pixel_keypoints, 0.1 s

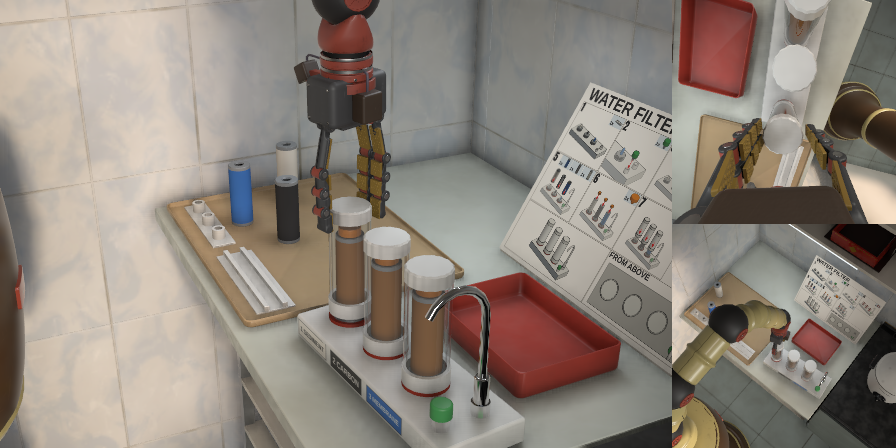R 16 -20 1163, 2 91 42, -75 29 -59, 66. Base. Camera 1471, -1 -91 -42

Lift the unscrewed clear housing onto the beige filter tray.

R510343499524468490498483510 B500500500
